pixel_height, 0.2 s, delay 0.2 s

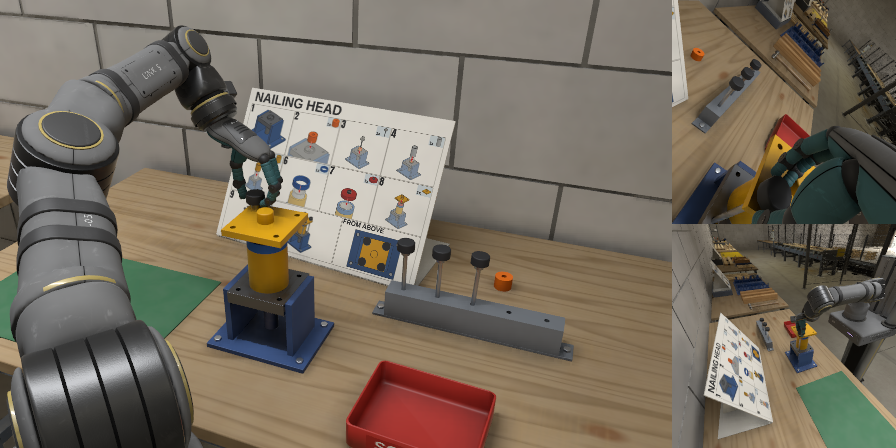R -114 384 806, 0 100 0, 84 0 -54, 31, tips 13 17 105, 20 61 105, 6 61 105. Base. Camera 605, 0 47 88, 100 0 0

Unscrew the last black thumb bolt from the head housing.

R254195221500492500488t499507500i500493500m500494500 B500500500
